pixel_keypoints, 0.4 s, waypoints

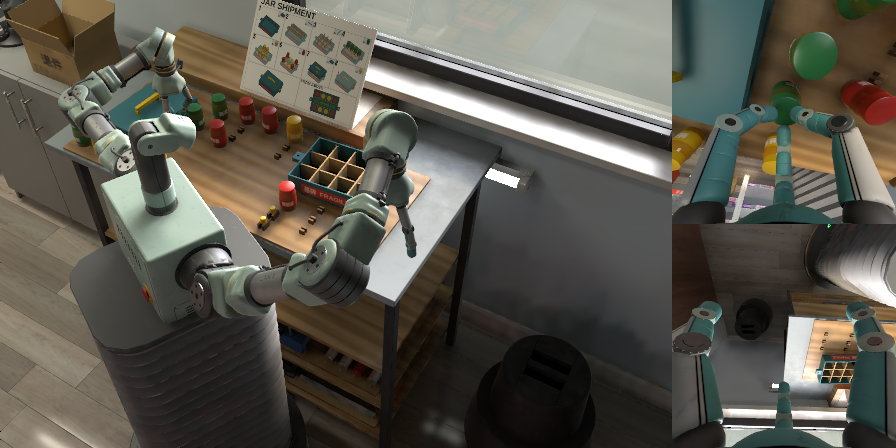R 103 3 1479, 2 70 72, -53 -60 60, 142, tips 0 -82 147, 71 41 147, -71 41 147. L -483 -333 2222, 2 70 72, 96 -22 18, 18, tips 0 17 146, 15 -9 146, -14 -9 147. Base. Camera 2340, -2 -70 -72

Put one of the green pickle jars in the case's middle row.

R552435500574538500528465500 L332284500355329502325337498t500527500i523487500m477487500 B500500500
